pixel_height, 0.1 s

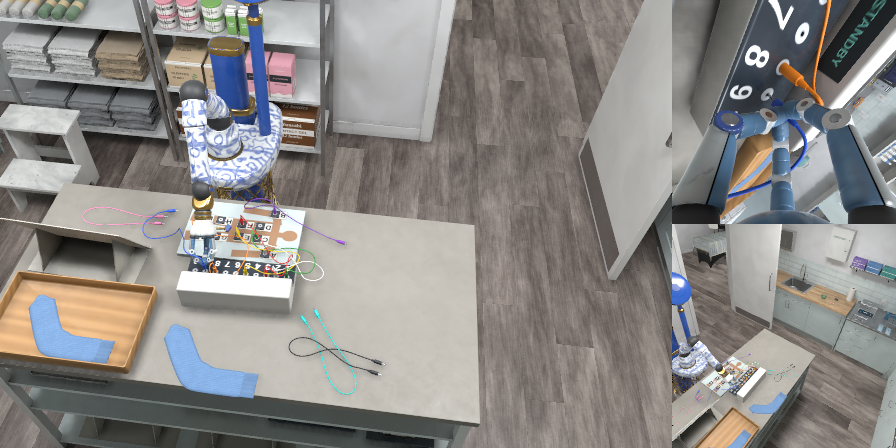R -435 1706 1264, 2 69 -72, -3 -72 -69, 1, tips 0 -6 143, 10 1 144, -10 1 144. Base. Camera 1796, 1 76 65, 100 -1 0

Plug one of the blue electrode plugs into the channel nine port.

R203261089500500500517t500516489i472489479m528490479 B500500500
